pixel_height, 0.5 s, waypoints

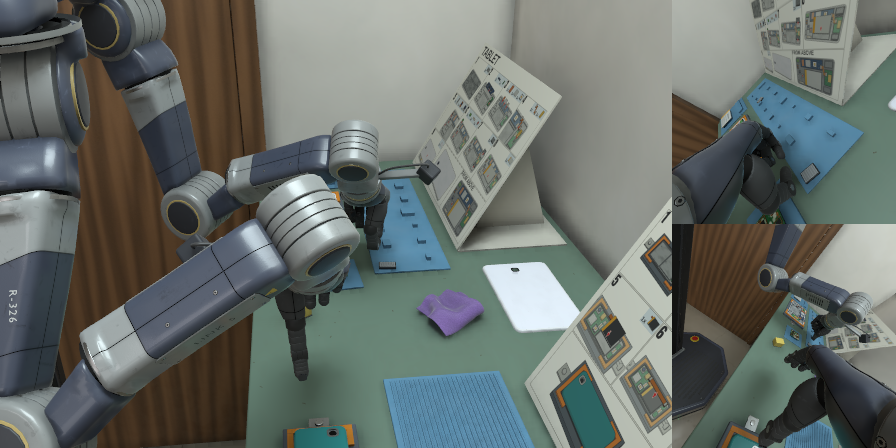R -52 444 628, -1 100 9, -5 -9 100, 96, tips 15 -12 123, 21 106 124, 4 106 125, -13 107 122, -28 104 102. L 51 522 982, 0 100 3, -17 3 -98, 4, tips 18 -33 107, 18 -61 108, 7 -44 74, -10 -40 66, -22 -39 59. Base. Camera 559, -1 44 90, 100 3 0

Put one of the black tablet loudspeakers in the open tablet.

R300331115500500500500t500500500i500500500m500500500r500500500 L384252033500483500501t500501500i500500500m500500500r500500500l501500499 B500500500
